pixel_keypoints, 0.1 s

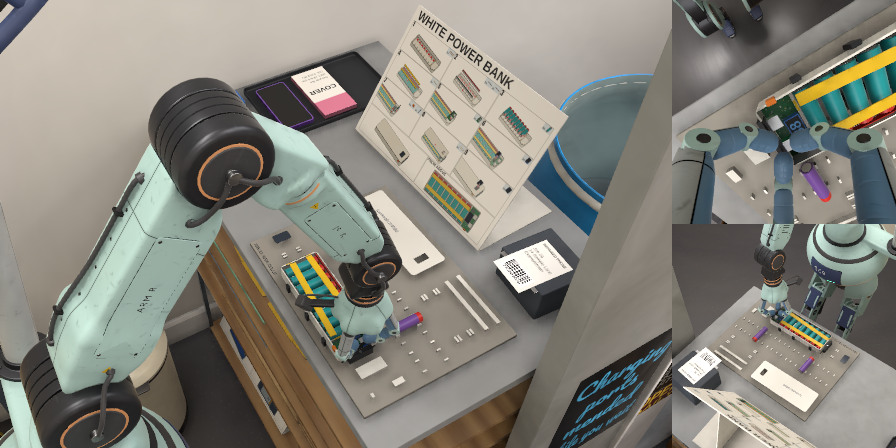R 36 192 1198, -4 61 79, 50 -68 54, 13, tips 0 -15 132, 13 7 133, -13 7 132. Base. Camera 1062, 0 -67 -74

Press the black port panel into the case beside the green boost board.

R526618503515685503526660505t500501500i501501500m500500500 B500500500
